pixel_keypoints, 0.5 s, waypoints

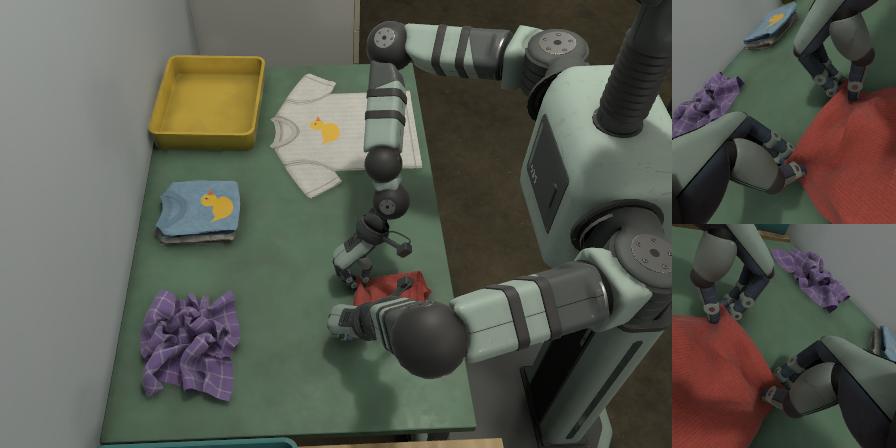R 38 121 1336, 15 76 63, -97 24 -6, 3, tips 14 24 104, 18 40 105, 4 39 105, -10 38 102. L 32 198 1274, 18 44 88, 93 22 -30, 2, tips 14 -25 104, 18 -40 105, 4 -39 105, -10 -38 102. Base. Camera 1920, -1 -62 -79

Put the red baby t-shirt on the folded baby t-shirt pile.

R511444399512520408503522406t503535484i497480489m501489494r500499500 L511551390512593403503589400t503467485i497519489m501509495r500500500 B500500500
